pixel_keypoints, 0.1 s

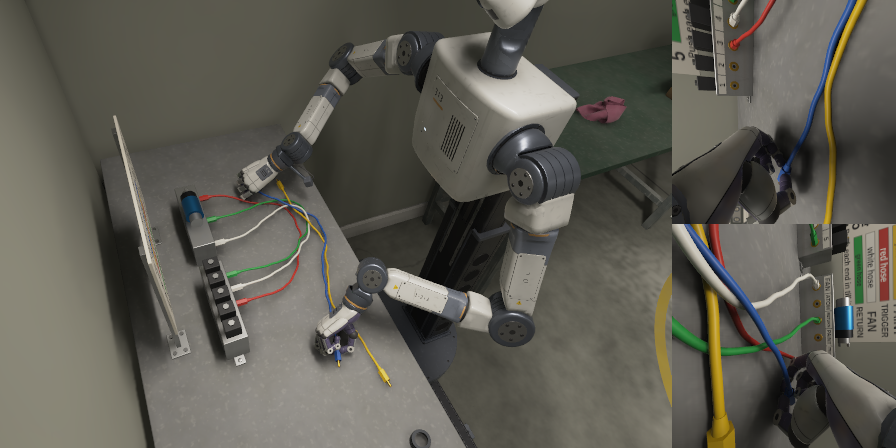R -280 -108 1401, -61 19 77, -55 60 -58, 0, tips 18 37 104, 22 55 107, 6 43 69, -10 40 61, -21 40 55. L 3 315 1078, 13 97 20, 99 -13 -1, 3, tips 17 -33 106, 18 -58 107, 6 -43 71, -10 -40 63, -21 -40 56. Base. Camera 1026, 9 -64 -76

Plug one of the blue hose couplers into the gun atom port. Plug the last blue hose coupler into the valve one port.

R428427493411440493407445493t501508497i499492496m500500497r500500498l500500499 L494622492504693493498693493t502481489i504517490m500500498r500500497l500500498 B500500500
